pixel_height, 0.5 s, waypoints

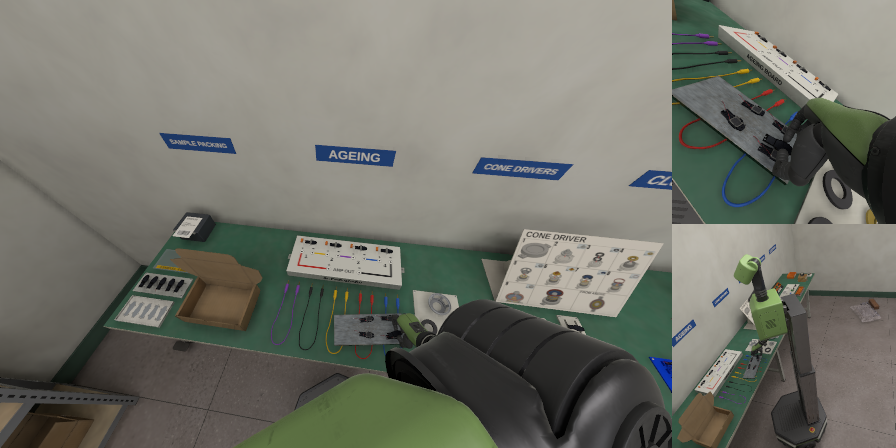R 206 819 197, -15 99 1, -21 -4 98, 6, tips 18 31 107, 18 61 109, 7 44 67, -10 41 59. Base. Camera 857, 0 77 64, 100 0 0

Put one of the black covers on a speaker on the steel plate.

R395335020501500500496t500502498i500497498m500500500r500500500
